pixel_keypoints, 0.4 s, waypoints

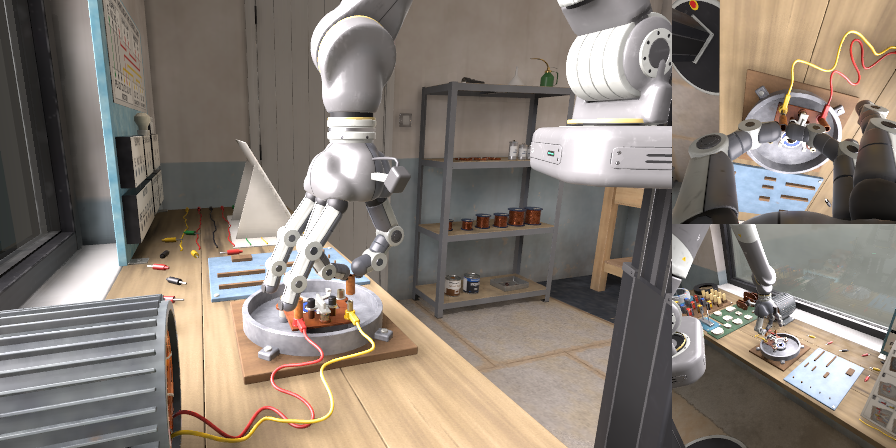R 19 68 551, 0 97 22, -88 10 -47, 4, tips 0 -16 158, 30 101 174, 0 12 160, -30 100 173. Base. Camera 286, 0 -98 -22

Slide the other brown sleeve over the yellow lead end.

R514444503520575500507579504t500504498i500500500m500495497r500500500 B500500500
